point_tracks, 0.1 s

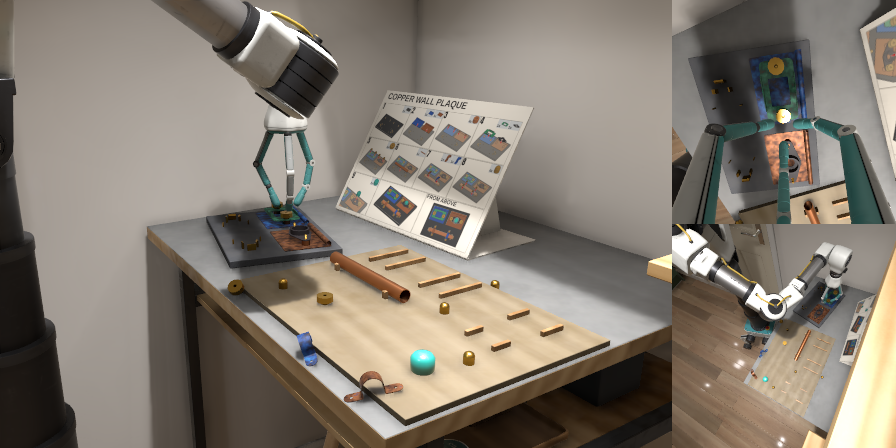R -98 -44 1297, 0 96 30, 94 10 -31, 33, tips 0 -23 200, 20 11 200, -20 11 200. Base. Camera 406, -1 -96 -29
0: (285.1, 142.4, 1.261)
1: (274.6, 200.1, 1.305)
2: (298.8, 202.4, 1.289)
3: (0.000, -0.023, 0.200)
4: (0.020, 0.011, 0.200)
5: (-0.020, 0.011, 0.200)
base: (0.000, 0.000, 0.000)

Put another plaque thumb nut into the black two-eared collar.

0: (289.7, 145.8, 1.204)
1: (276.6, 207.5, 1.238)
2: (305.3, 207.0, 1.241)
3: (0.000, -0.025, 0.200)
4: (0.021, 0.012, 0.200)
5: (-0.021, 0.012, 0.200)
